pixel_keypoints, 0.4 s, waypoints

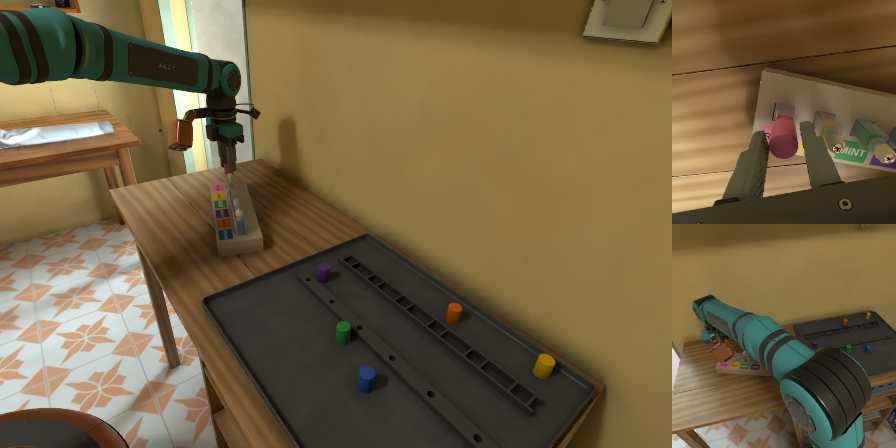R -294 -162 1031, -5 86 51, 69 40 -60, 30. Camera 1278, 5 -86 -51

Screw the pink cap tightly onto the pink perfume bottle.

R388345501388408494397412506
